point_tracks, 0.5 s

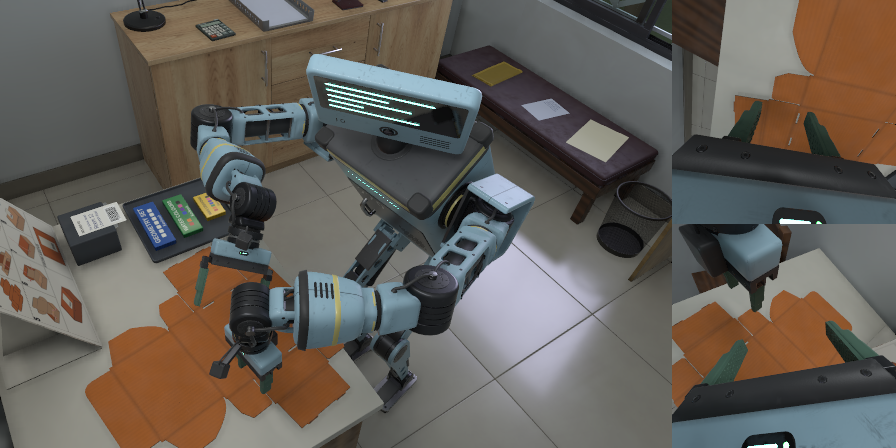R -212 159 1087, -23 97 -2, -90 -22 -38, 110. L -156 288 1055, -8 70 71, -67 -56 48, 60. Base. Camera 1081, 8 -70 -71
0: (241.8, 244.3, 1.090)
1: (258.9, 308.7, 1.112)
2: (194.9, 297.8, 1.062)
10: (251.7, 338.6, 0.970)
11: (241.1, 358.9, 1.074)
12: (266.2, 387.7, 1.036)
base: (0.000, 0.000, 0.000)

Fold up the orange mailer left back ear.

0: (231.9, 247.7, 1.110)
1: (251.6, 307.8, 1.147)
2: (196.4, 286.8, 1.171)
10: (251.8, 338.4, 0.969)
11: (241.1, 358.7, 1.074)
12: (266.2, 387.6, 1.035)
